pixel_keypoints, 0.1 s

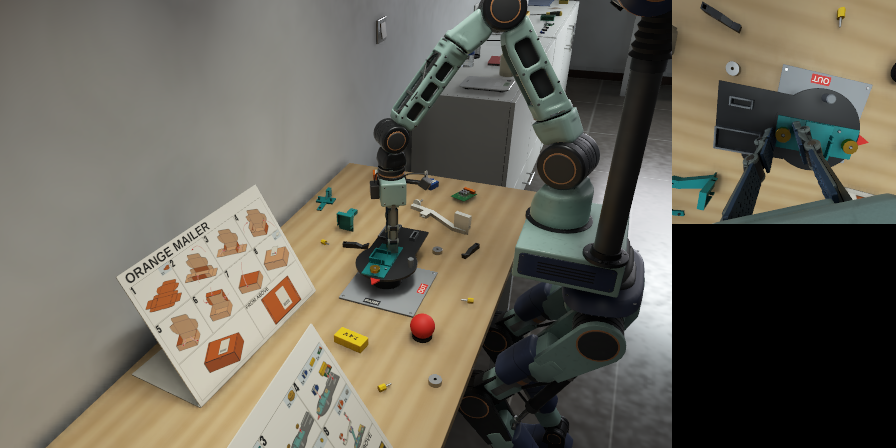R 140 42 1459, 5 86 50, 3 50 -86, 32. Base. Camera 865, -4 -86 -50

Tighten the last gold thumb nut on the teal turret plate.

R554460501553520492555526510 B500500500
